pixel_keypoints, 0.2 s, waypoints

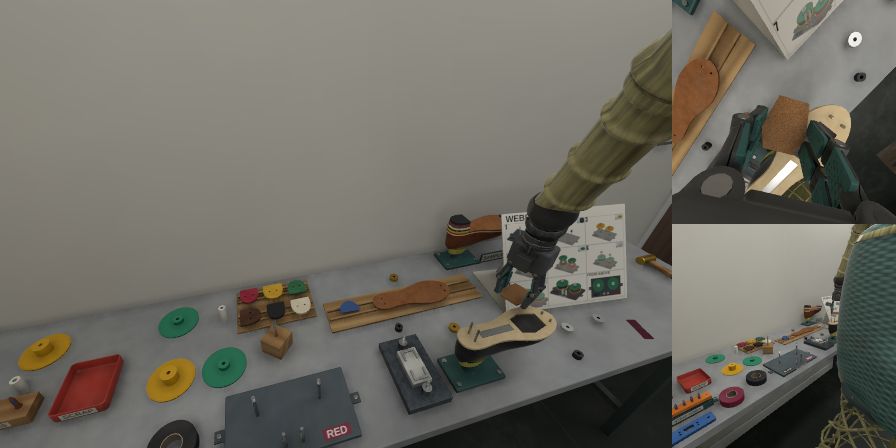R 441 164 756, 0 84 55, 61 44 -66, 52. Base. Camera 737, 0 -84 -54

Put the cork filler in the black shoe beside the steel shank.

R702551472672597473696622474 B500500500
